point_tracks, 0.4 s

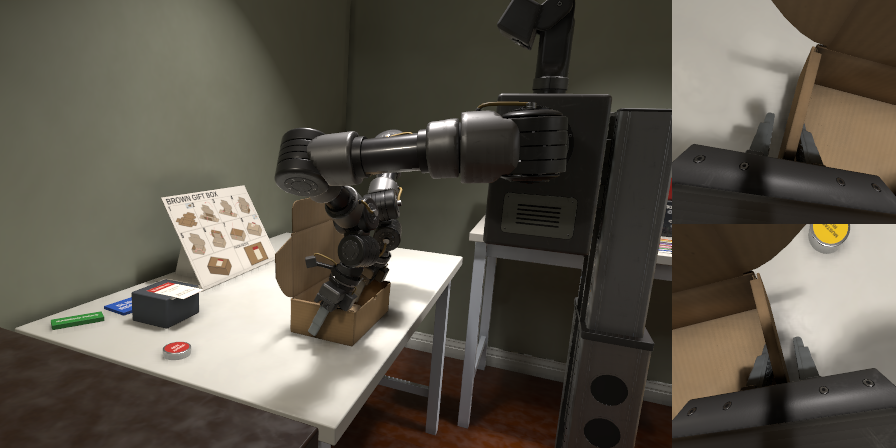R 63 197 1324, -35 83 44, 46 -26 85, 27. L -43 238 1089, -45 86 24, 37 -7 93, 27. Base. Camera 476, 4 -98 -19
0: (373.8, 259.3, 1.271)
1: (354.0, 296.5, 1.304)
2: (361.0, 290.0, 1.344)
10: (339.9, 283.0, 1.060)
11: (320.5, 323.2, 1.111)
12: (312.2, 328.8, 1.067)
base: (0.000, 0.000, 0.000)

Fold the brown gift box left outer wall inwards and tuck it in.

0: (374.5, 261.8, 1.275)
1: (353.8, 298.1, 1.309)
2: (360.7, 291.6, 1.349)
10: (340.8, 289.8, 1.070)
11: (318.6, 331.2, 1.110)
12: (311.6, 335.4, 1.066)
